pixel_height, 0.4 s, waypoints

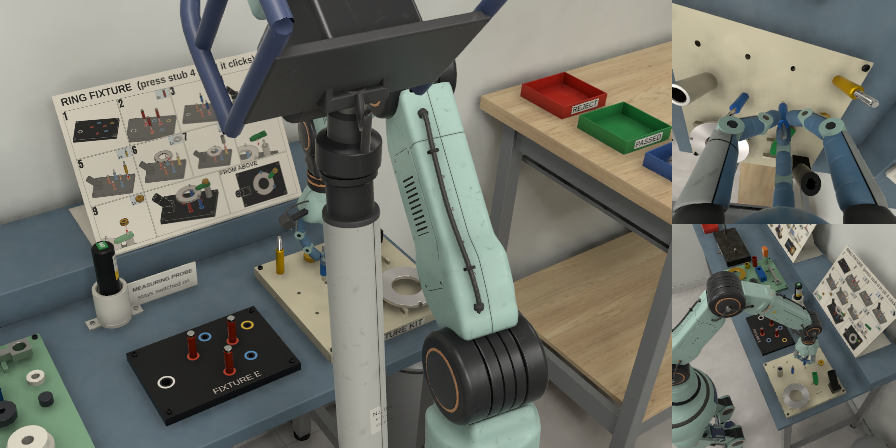R -7 909 1216, 0 100 0, -27 0 96, 8, tips 0 -12 146, 10 6 146, -10 5 146. Base. Camera 978, 1 57 82, 100 -2 0

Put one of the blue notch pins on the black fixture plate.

R253271092500500500492t500514492i481489487m518490488 B500500500
